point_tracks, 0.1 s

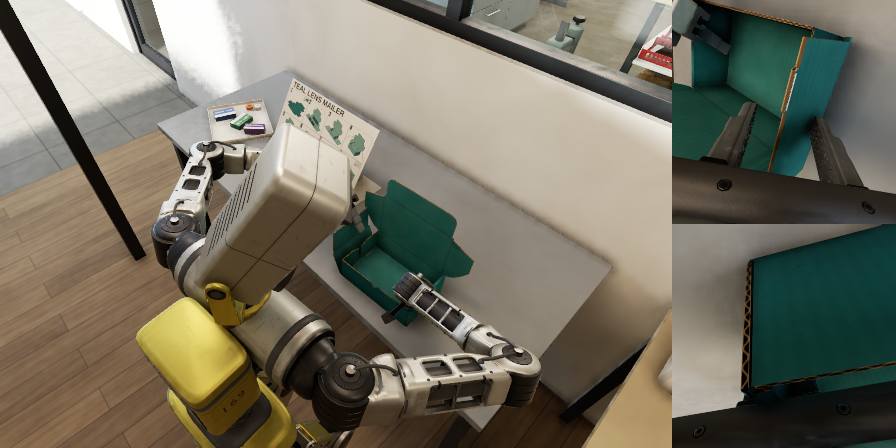R 234 223 1134, 32 36 88, -71 -52 47, 9. L 50 11 1181, 46 85 27, -55 3 83, 50. Base. Camera 1791, 0 -67 -74
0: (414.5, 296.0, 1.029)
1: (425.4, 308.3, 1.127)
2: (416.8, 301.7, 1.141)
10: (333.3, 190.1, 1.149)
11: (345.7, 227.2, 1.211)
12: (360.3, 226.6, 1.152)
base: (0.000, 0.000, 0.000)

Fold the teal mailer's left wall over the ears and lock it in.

0: (414.1, 298.2, 1.036)
1: (424.3, 308.6, 1.137)
2: (418.4, 304.1, 1.146)
10: (344.2, 195.5, 1.126)
11: (356.2, 233.1, 1.187)
12: (371.7, 232.7, 1.129)
